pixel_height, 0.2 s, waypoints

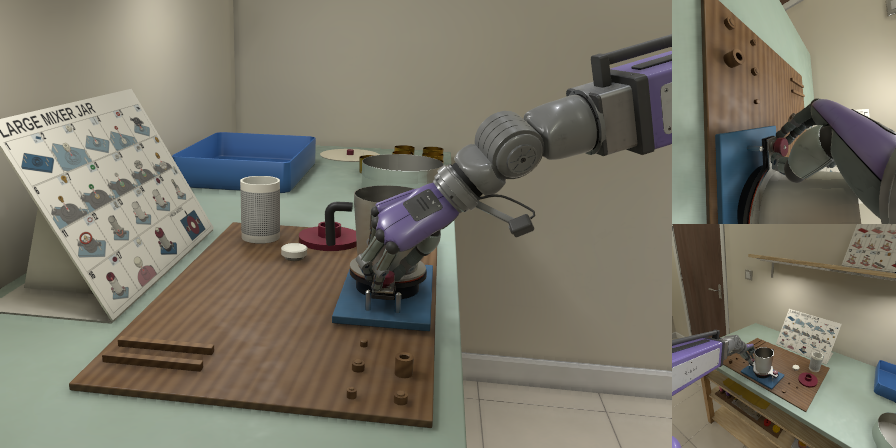R 75 331 839, -26 86 43, -85 1 -53, 22, tips 15 30 121, 23 67 123, 6 67 123, -8 28 65, -17 31 57. Base. Camera 406, 1 30 95, 100 -2 0

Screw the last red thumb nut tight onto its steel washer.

R385274076501539500485t500510497i499494499m500493498r500500498l500500500 B500500500
